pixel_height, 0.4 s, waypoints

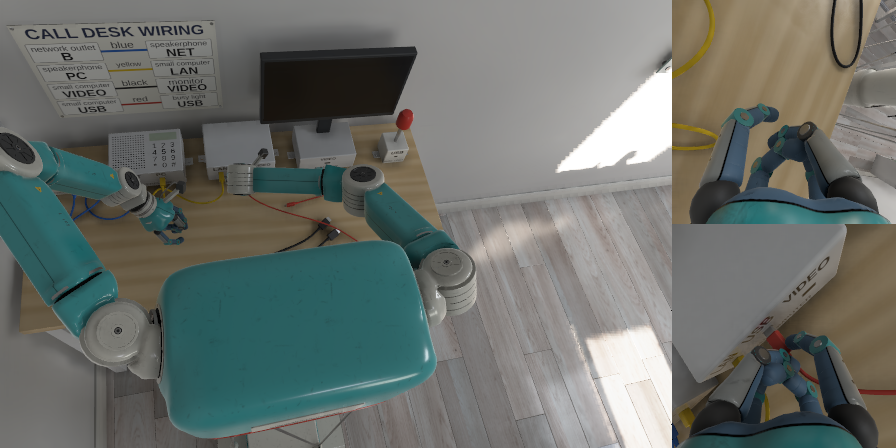R -90 1158 693, -6 86 51, 19 51 -84, 0, tips 0 13 105, 11 0 122, 0 -15 78, -12 0 123. L -223 1107 497, 50 86 -7, 86 -50 -11, 0, tips 0 -13 105, 17 0 123, 0 15 78, -17 0 123. Base. Camera 1196, 13 89 44, 99 -15 0

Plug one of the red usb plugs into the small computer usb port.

R242177039497500514500t500503497i480500488m500498501r520500488 L181231089t500497497i500500500m500502501r500500500 B500500500
